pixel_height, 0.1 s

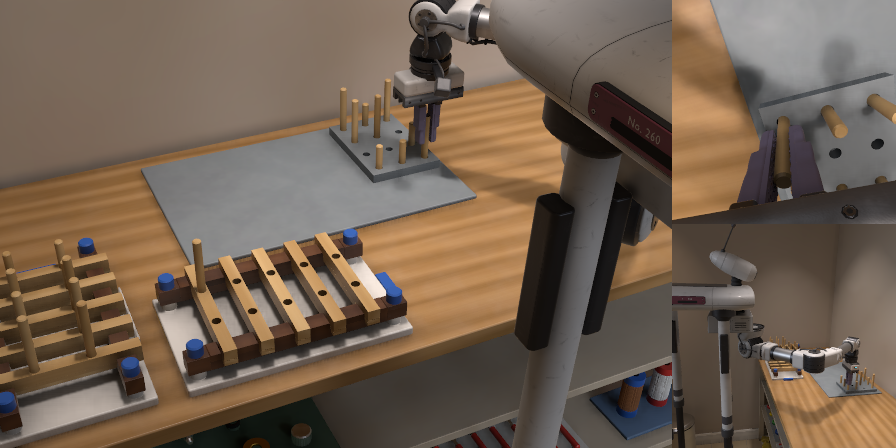R 156 786 1415, 0 100 0, -92 0 -38, 11. Base. Camera 855, 0 57 82, 100 0 0

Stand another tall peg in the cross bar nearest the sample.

R425129077500500500489 B500500500
